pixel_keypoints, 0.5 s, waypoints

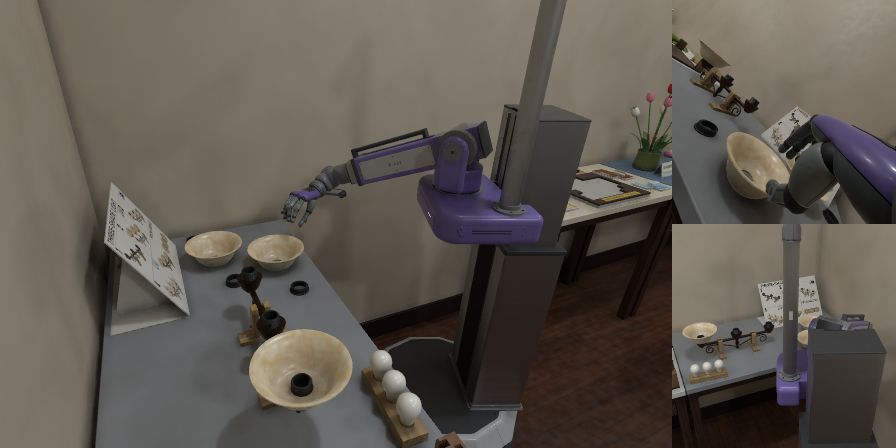R -133 -10 1385, -37 93 -7, -47 -25 -85, 40, tips 15 20 122, 21 75 123, 4 75 123, -13 76 120, -28 77 107. Base. Camera 726, 1 -90 -44

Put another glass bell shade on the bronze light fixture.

R474453505466505505456498505t500500500i500500501m500499500l500500500 B500500500
